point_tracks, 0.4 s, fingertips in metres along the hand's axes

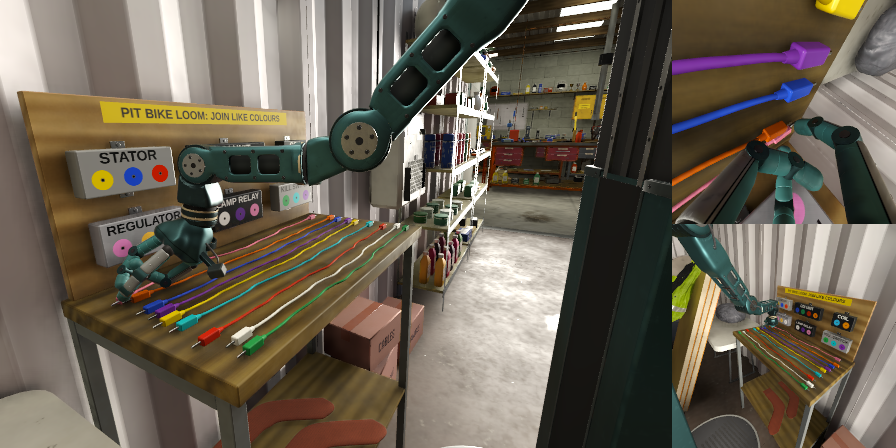R -338 112 556, -67 72 -20, -51 -63 -58, 36, tips 0 30 106, 20 11 152, -23 13 153. Base. Camera 267, -2 -96 -27
0: (185.9, 237.7, 0.580)
1: (145.6, 298.7, 0.572)
2: (116.5, 281.3, 0.540)
3 thumb: (0.000, 0.030, 0.106)
4 index: (0.020, 0.011, 0.152)
5 middle: (-0.023, 0.013, 0.153)
base: (0.000, 0.000, 0.000)

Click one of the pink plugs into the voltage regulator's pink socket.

0: (186.6, 229.0, 0.570)
1: (145.9, 289.4, 0.568)
2: (116.0, 270.2, 0.538)
4 index: (0.022, 0.012, 0.153)
5 middle: (-0.022, 0.012, 0.153)
